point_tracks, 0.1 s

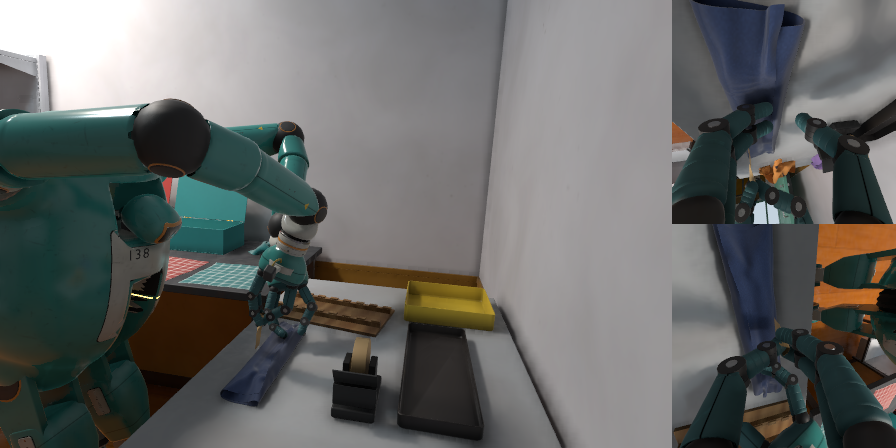R -142 179 835, -39 90 22, -90 -42 11, 0, tips 0 -5 145, 12 -1 146, -12 2 147. L -94 223 916, 11 93 -35, 98 -16 -12, 24, tips 0 21 146, 12 -20 147, -12 -20 147. Base. Camera 420, 5 -99 -17
0: (283.9, 261.3, 0.809)
1: (266.0, 318.0, 0.834)
2: (256.8, 313.4, 0.837)
3: (0.000, -0.005, 0.145)
4: (0.012, -0.001, 0.146)
5: (-0.012, 0.002, 0.147)
10: (286.5, 273.3, 0.957)
11: (300.9, 327.0, 0.913)
12: (280.6, 329.8, 0.918)
13: (0.000, 0.021, 0.146)
14: (0.012, -0.020, 0.147)
15: (-0.012, -0.020, 0.147)
base: (0.000, 0.000, 0.000)

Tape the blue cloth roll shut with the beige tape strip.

0: (289.9, 267.9, 0.810)
1: (267.3, 322.2, 0.837)
2: (258.5, 317.0, 0.839)
3: (0.000, 0.005, 0.140)
4: (0.012, -0.007, 0.143)
5: (-0.012, -0.008, 0.142)
10: (286.6, 273.2, 0.957)
11: (300.9, 327.0, 0.913)
12: (280.7, 329.7, 0.918)
13: (0.000, 0.022, 0.146)
